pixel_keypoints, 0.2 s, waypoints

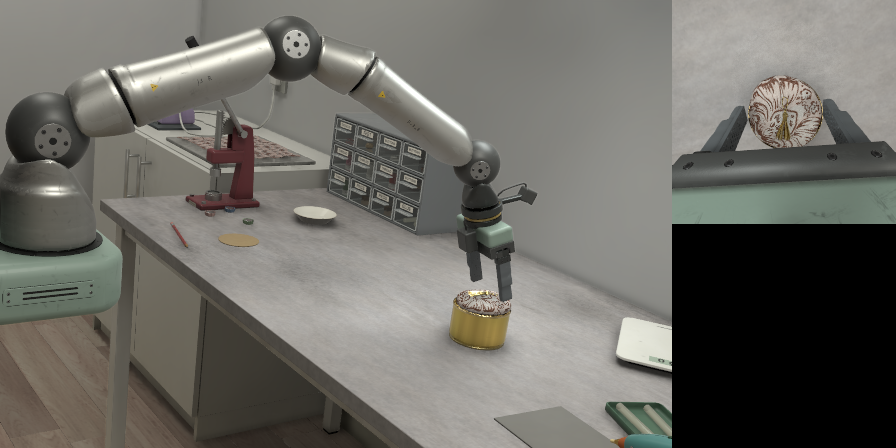R 269 104 1580, 17 91 38, 38 29 -88, 86. Base. Camera 610, 12 -95 -28

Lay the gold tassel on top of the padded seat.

R644470494633546500672583487 B500500500
